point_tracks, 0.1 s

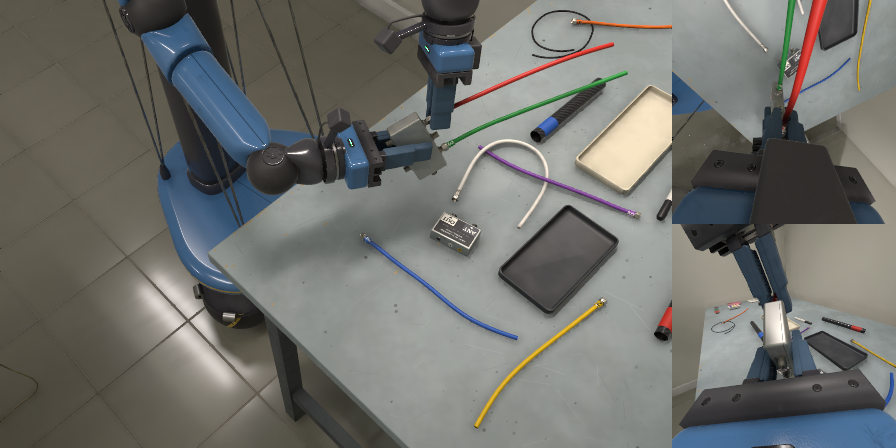R 125 -119 997, 97 -18 19, 26 73 -63, 24. L 148 -155 965, 1 77 63, 18 62 -76, 10. Base. Camera 932, -1 -56 -83
0: (341.1, 156.2, 0.975)
1: (413.5, 133.8, 1.011)
2: (423.5, 153.0, 0.983)
10: (445.5, 37.4, 0.889)
11: (440.5, 121.5, 0.953)
12: (434.3, 111.1, 0.977)
base: (0.000, 0.000, 0.000)

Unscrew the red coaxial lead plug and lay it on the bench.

0: (341.1, 155.3, 0.975)
1: (415.8, 137.5, 1.004)
2: (420.6, 146.4, 0.991)
10: (449.6, 42.8, 0.878)
11: (439.0, 119.3, 0.960)
12: (433.9, 110.6, 0.973)
